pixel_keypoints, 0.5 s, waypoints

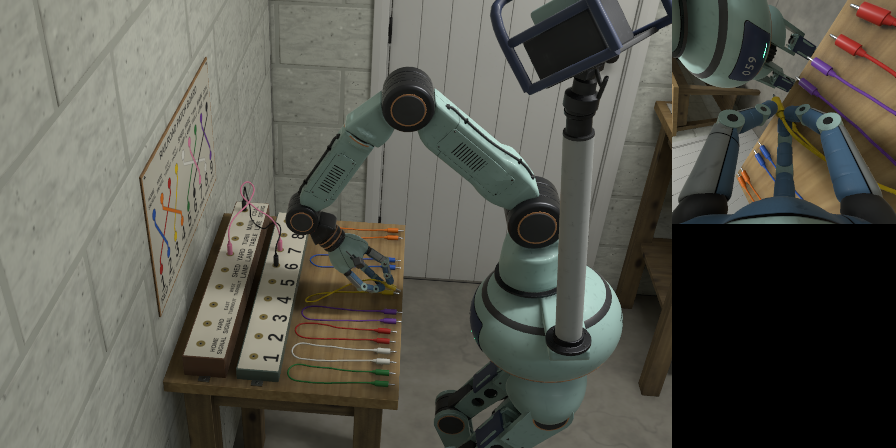R 103 134 1861, 69 63 36, -72 53 46, 6, tips 0 -17 149, 6 5 146, -6 5 145. Base. Camera 1239, 2 -82 -57

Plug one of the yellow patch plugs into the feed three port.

R505522487544568489538573488t500510496i499494498m501496498 B500500500
